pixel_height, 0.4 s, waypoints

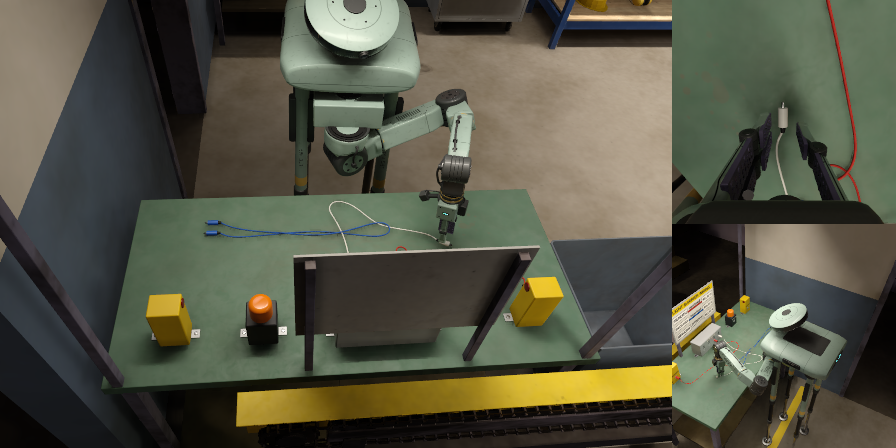R 372 1134 917, 9 99 -4, -40 0 -92, 32. Base. Camera 1187, 4 77 64, 100 -5 0

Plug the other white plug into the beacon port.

R441238022 B500500500
